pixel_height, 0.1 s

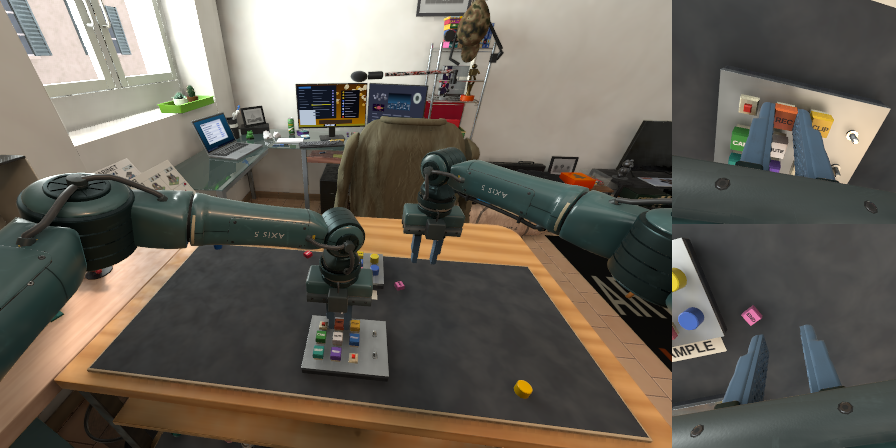R 194 385 474, 0 100 0, 99 0 -11, 30. L 7 442 349, 0 100 0, 100 0 -10, 18. Base. Camera 491, 0 53 85, 100 0 0

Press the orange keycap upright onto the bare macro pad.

R423256106500500500500 L338325037500500500482 B500500500
